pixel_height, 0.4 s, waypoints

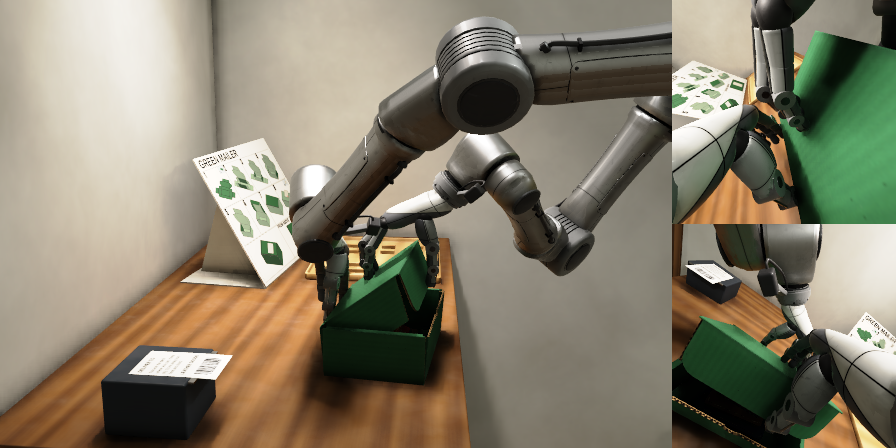R 100 341 1140, -10 100 2, -97 -10 24, 82, tips 10 0 134, 25 99 136, 7 99 135, -12 97 131. L -4 401 1163, 0 100 0, -11 0 -99, 80, tips 11 -3 134, 25 -100 136, 7 -99 135, -11 -99 131. Base. Camera 463, 0 22 98, 100 1 0

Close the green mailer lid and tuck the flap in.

R403278114502500508485t499505500i500499500m500500500r500499500 L334305062499502501499t500499500i501501499m500500500r500499500 B500500500
